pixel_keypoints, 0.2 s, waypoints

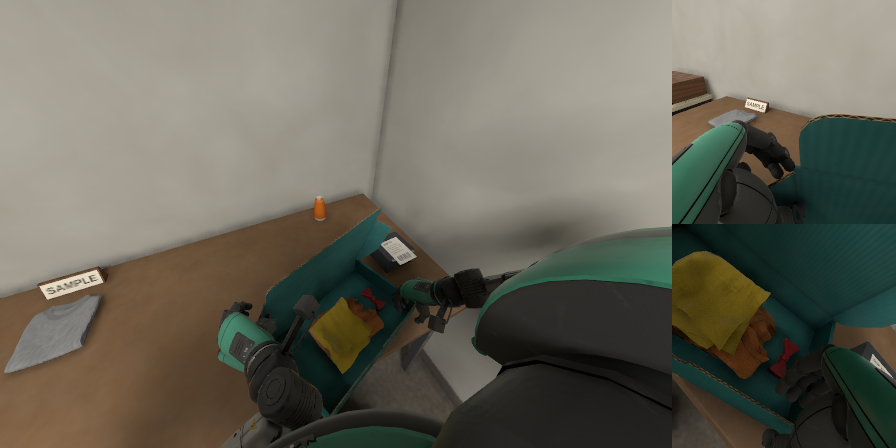R 199 245 614, 7 79 61, -69 -40 60, 36, tips 15 21 124, 21 72 126, 4 72 126, -12 73 122, -27 75 110. L -162 186 459, -8 13 99, 94 33 3, 31, tips 15 -24 125, 23 -69 125, 6 -70 125, -11 -40 66, -22 -39 60. Base. Head -26 41. Camera 689, 0 -75 -66

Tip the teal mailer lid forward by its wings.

R576594517578642517562626509t500501500i500499500m500499500r500496500l500496500 L399666499431639499410629500t501498500i500500500m500500500r501500500l500500500 B500500500
